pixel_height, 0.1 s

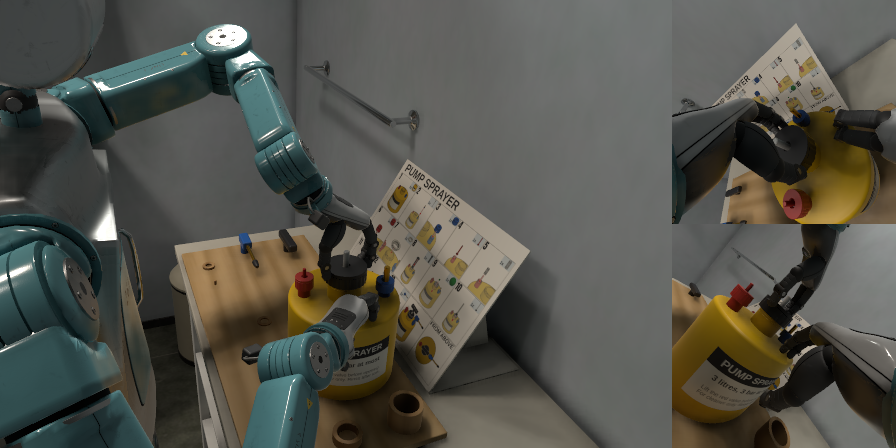R 54 546 659, 27 84 48, 41 -55 73, 71, tips 15 5 125, 24 90 126, 6 92 125. L 37 475 757, 0 100 0, -81 0 -59, 63, tips 15 -9 124, 23 -87 126, 6 -87 125. Base. Camera 696, 2 47 88, 100 -5 0

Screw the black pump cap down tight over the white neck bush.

R354343140497500502485t500500500i501499500m501491501 L345265219499554501485t502480498i499511500m500510499 B500500500
